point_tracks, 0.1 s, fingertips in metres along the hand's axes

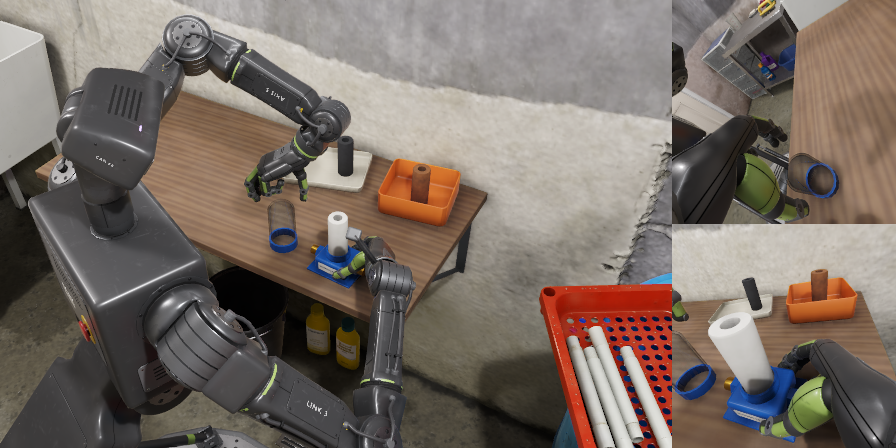R 29 78 1464, -59 25 77, 54 -58 61, 63, tips 16 4 126, 24 83 126, 7 83 125, -10 43 56, -22 42 51. L -114 -60 1454, 0 74 67, 100 5 -5, 79, tips 15 0 124, 24 -94 125, 6 -94 125, -10 -40 66, -22 -39 60. Base. Camera 1063, -1 -74 -67
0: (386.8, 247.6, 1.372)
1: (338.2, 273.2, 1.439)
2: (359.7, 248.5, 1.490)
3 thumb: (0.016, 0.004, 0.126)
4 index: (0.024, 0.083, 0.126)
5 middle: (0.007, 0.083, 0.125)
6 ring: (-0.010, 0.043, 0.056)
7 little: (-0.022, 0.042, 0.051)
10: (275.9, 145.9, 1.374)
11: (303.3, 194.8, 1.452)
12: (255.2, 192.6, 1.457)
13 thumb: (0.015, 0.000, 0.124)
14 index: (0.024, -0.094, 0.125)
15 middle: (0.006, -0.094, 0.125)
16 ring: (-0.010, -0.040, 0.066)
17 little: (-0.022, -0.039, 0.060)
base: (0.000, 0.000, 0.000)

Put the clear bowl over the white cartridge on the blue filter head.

0: (386.8, 248.0, 1.373)
1: (340.1, 271.4, 1.444)
2: (357.6, 251.3, 1.486)
3 thumb: (0.019, 0.042, 0.123)
4 index: (0.022, 0.060, 0.122)
5 middle: (0.006, 0.065, 0.121)
6 ring: (-0.011, 0.042, 0.056)
7 little: (-0.022, 0.042, 0.050)
10: (276.1, 149.7, 1.381)
11: (301.0, 198.1, 1.459)
12: (257.9, 196.0, 1.464)
13 thumb: (0.015, -0.006, 0.124)
14 index: (0.024, -0.089, 0.125)
15 middle: (0.006, -0.089, 0.125)
17 little: (-0.021, -0.039, 0.059)
